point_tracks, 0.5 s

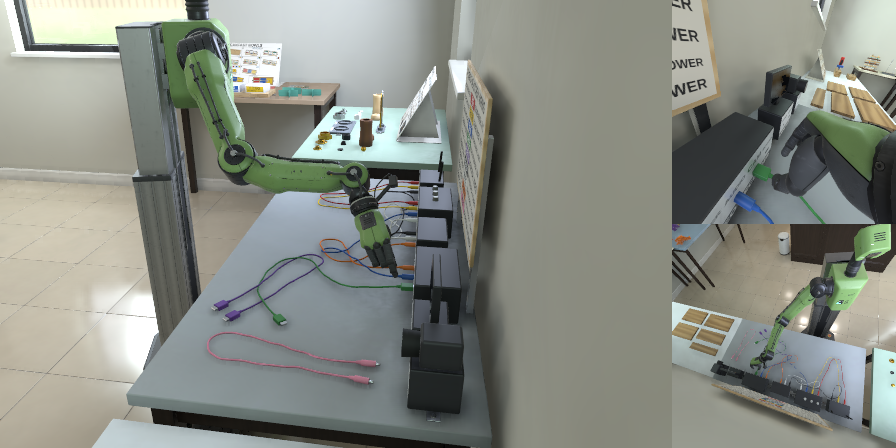R 130 98 1187, 40 87 29, -7 35 -94, 16, tips 14 25 124, 15 70 125, 7 43 71, -10 41 62. Base. Camera 663, 0 -91 -41
0: (372.5, 219.9, 1.152)
1: (392.4, 263.0, 1.204)
2: (393.0, 269.9, 1.170)
3: (0.014, 0.025, 0.124)
4: (0.015, 0.070, 0.125)
5: (0.007, 0.043, 0.071)
6: (-0.010, 0.041, 0.062)
base: (0.000, 0.000, 0.000)

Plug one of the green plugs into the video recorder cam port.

0: (360.6, 211.3, 1.156)
1: (381.3, 255.8, 1.204)
2: (381.4, 261.7, 1.169)
4: (0.015, 0.069, 0.125)
5: (0.006, 0.043, 0.074)
6: (-0.010, 0.041, 0.065)
